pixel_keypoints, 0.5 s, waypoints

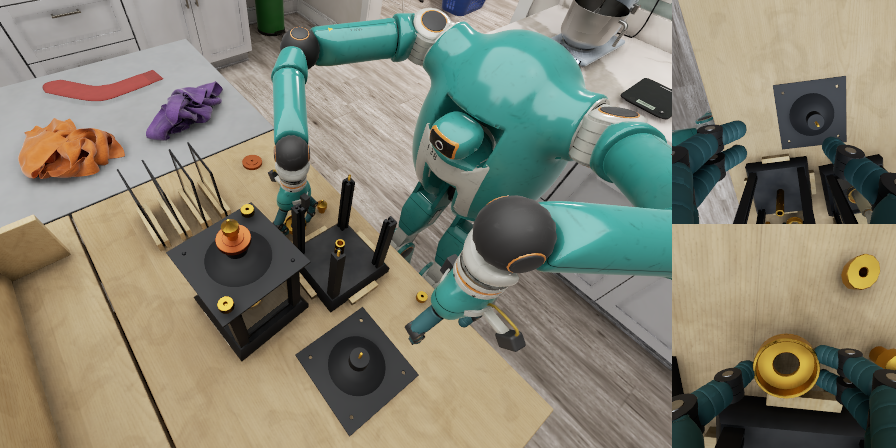R -104 -3 911, -7 59 80, 67 -57 48, 48, tips 0 -32 145, 12 33 147, -12 33 146. L 153 149 530, -7 60 80, -89 33 -32, 64, tips 0 42 146, 12 -40 147, -12 -40 147. Base. Camera 770, 7 -59 -80

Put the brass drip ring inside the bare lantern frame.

R468368281458444308478426305t500512497i500490498m500492499 L631593501578667499625630502t500500500i500500500m500500500
